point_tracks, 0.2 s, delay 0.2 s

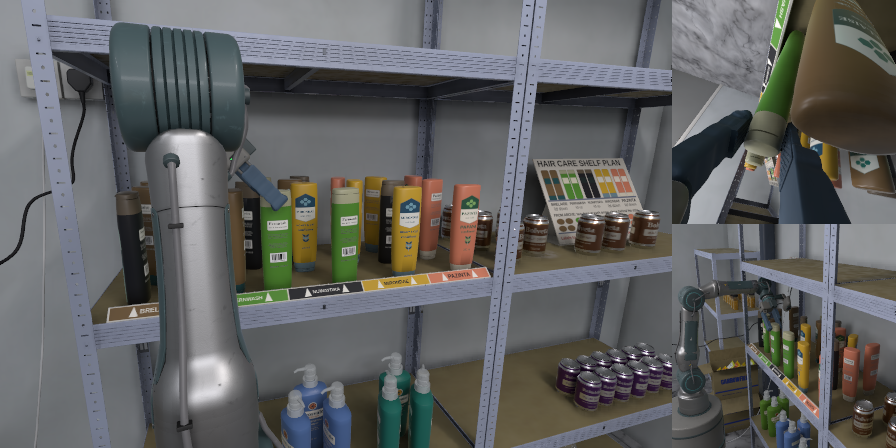R -129 -51 773, 63 66 41, -37 -20 91, 40. Base. Camera 1333, 1 -98 -22
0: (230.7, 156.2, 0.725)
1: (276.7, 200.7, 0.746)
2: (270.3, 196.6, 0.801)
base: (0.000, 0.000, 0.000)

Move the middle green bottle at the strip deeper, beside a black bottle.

0: (230.5, 151.0, 0.723)
1: (274.4, 194.3, 0.762)
2: (272.2, 193.0, 0.781)
